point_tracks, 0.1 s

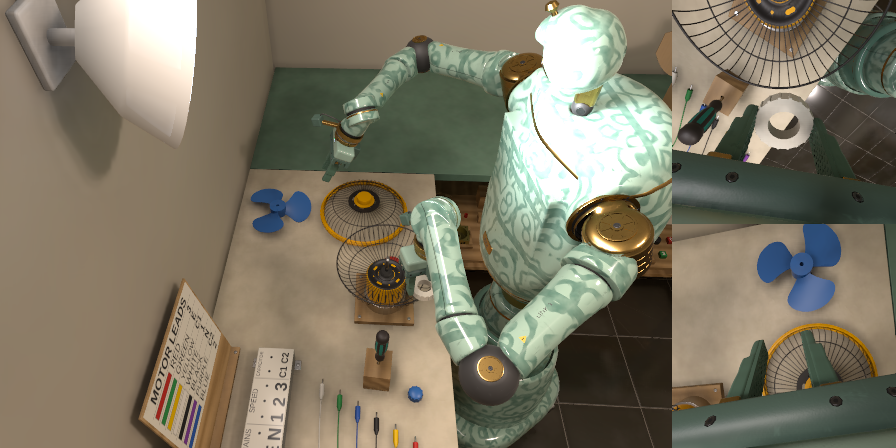R -24 -140 1397, -41 61 68, -2 -75 66, 36. L 189 131 1120, 3 68 74, 97 -20 15, 54. Base. Camera 1964, -2 -66 -75
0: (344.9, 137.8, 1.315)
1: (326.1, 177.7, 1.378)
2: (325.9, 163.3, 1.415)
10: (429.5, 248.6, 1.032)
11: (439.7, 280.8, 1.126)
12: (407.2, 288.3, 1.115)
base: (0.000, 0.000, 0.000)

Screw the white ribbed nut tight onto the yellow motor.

0: (344.9, 137.7, 1.315)
1: (326.2, 177.7, 1.378)
2: (325.9, 163.2, 1.415)
10: (415.2, 230.8, 1.057)
11: (423.6, 264.0, 1.151)
12: (396.2, 270.5, 1.140)
